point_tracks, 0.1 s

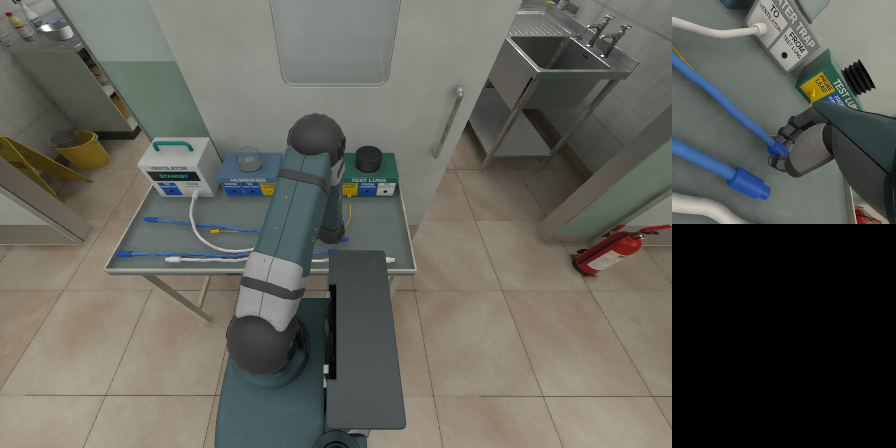R 7 54 1007, 13 59 79, 12 -80 58, 16, tips 15 31 124, 24 61 125, 6 62 125. Base. Head -90 54. Camera 885, 0 -58 -81
0: (332.6, 218.0, 0.912)
1: (336.2, 240.7, 0.997)
2: (337.3, 233.0, 1.017)
3: (0.015, 0.031, 0.124)
4: (0.024, 0.061, 0.125)
5: (0.006, 0.062, 0.125)
base: (0.000, 0.000, 0.000)
head: (-1.570, 0.949)

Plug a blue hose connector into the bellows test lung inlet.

0: (332.6, 209.6, 0.886)
1: (336.5, 232.0, 0.975)
2: (337.1, 227.5, 0.988)
3: (0.016, 0.052, 0.117)
4: (0.022, 0.049, 0.121)
5: (0.005, 0.051, 0.120)
head: (-1.567, 0.949)
